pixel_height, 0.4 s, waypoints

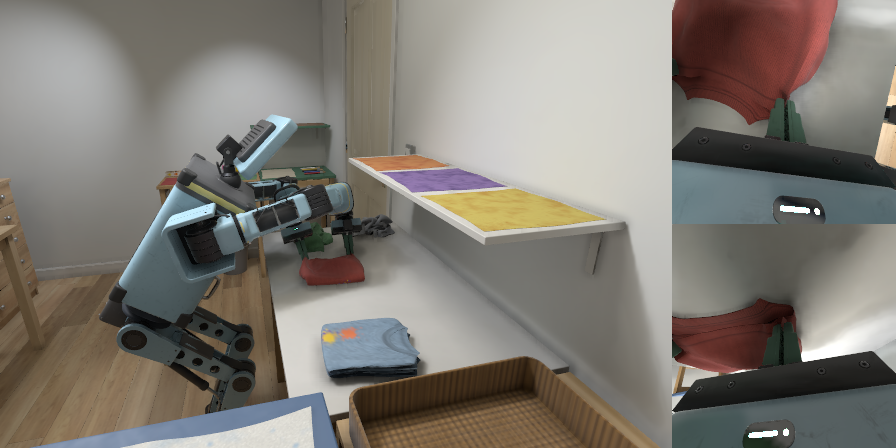R 44 563 1315, 13 84 -52, 98 -3 20, 3. L -124 573 1291, 32 82 -48, -94 19 -29, 3. Base. Camera 598, 0 33 95, 100 1 0

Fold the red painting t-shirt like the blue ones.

R349248045512499499502 L304254035512499502502 B500500500
